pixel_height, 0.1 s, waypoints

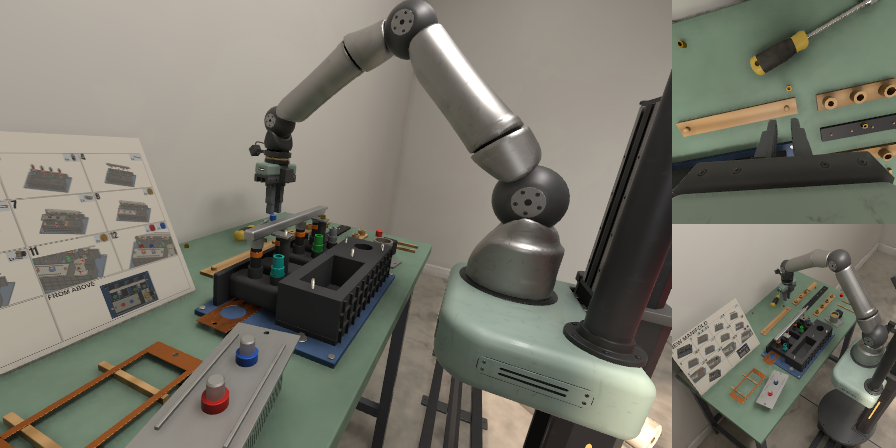R -143 206 861, 0 100 0, 51 0 86, 18. Base. Camera 311, 3 26 97, 99 -12 0

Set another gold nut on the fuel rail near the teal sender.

R266220061500445500500 B500500500
